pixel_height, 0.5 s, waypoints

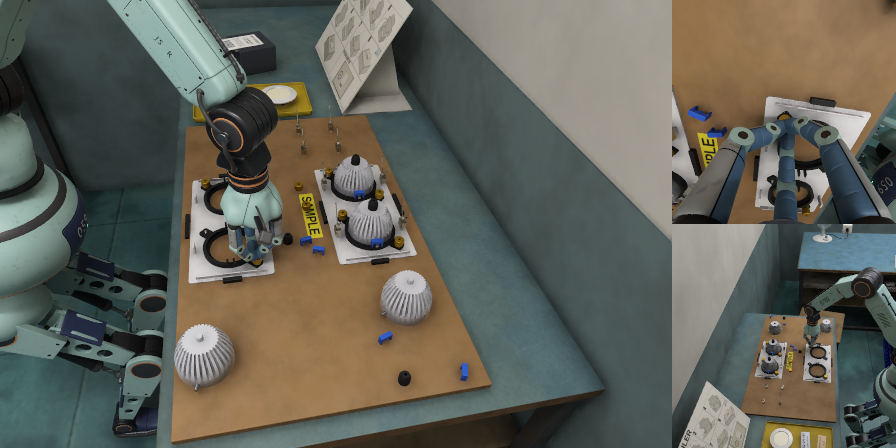R -111 590 551, 0 100 0, -99 0 16, 0, tips 0 -4 146, 7 3 146, -4 7 146. Base. Camera 637, 3 69 73, 100 -4 0

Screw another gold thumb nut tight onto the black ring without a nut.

R255252042500504501500t500502496i492497494m504493494 B500500500
